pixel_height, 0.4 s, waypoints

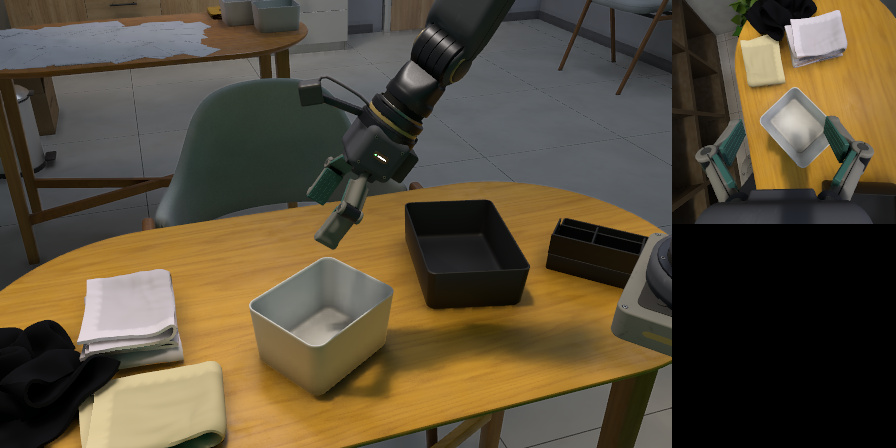R -21 377 641, -57 81 -10, -12 4 99, 96. Camera 596, 0 51 86, 100 0 0

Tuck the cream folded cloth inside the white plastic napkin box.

R225307138499489523500
